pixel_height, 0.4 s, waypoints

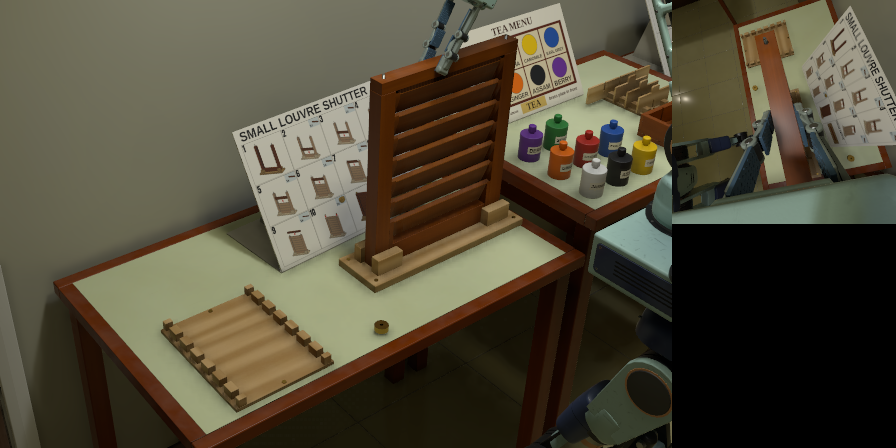R 196 736 1694, -41 86 -31, -60 0 80, 33. Base. Camera 1169, 0 55 84, 100 -1 0

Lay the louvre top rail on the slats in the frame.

R436058433500500500467 B500500500
